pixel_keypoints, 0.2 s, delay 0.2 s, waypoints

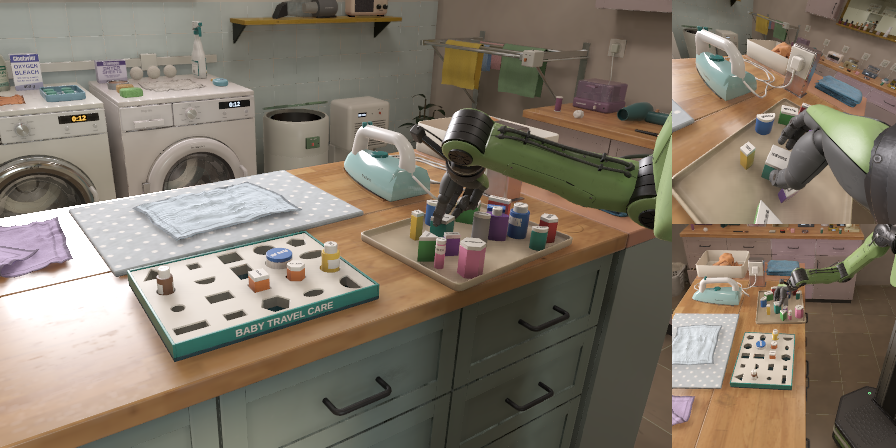R 203 -18 1078, -26 79 55, 61 -31 73, 42, tips 15 19 124, 24 75 125, 7 75 125, -10 40 66. Base. Camera 467, 2 -92 -39

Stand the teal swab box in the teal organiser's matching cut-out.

R631408505600496508612484501t500506500i500493500m499494500r500500499 B500500500
